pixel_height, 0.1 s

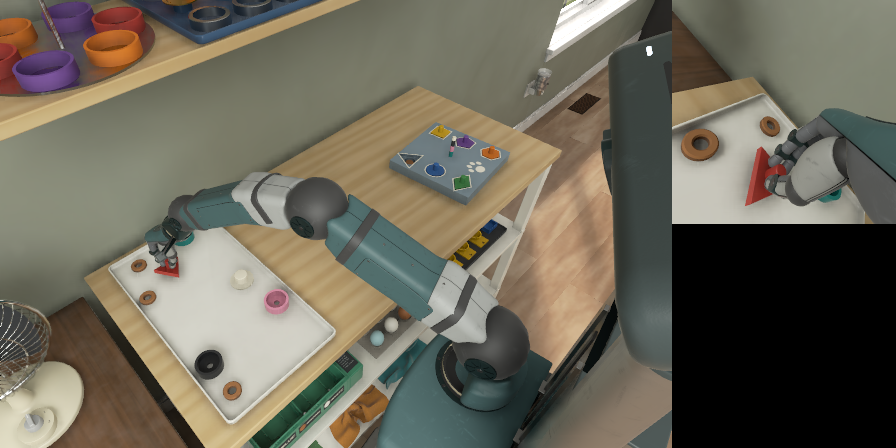R -426 851 697, -3 100 -4, -84 0 54, 8, tips 15 34 124, 24 57 126, 7 59 125. Base. Camera 898, -1 72 69, 100 2 0

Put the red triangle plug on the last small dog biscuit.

R165258058504494498492t501507498i500497499m500497499 B500500500
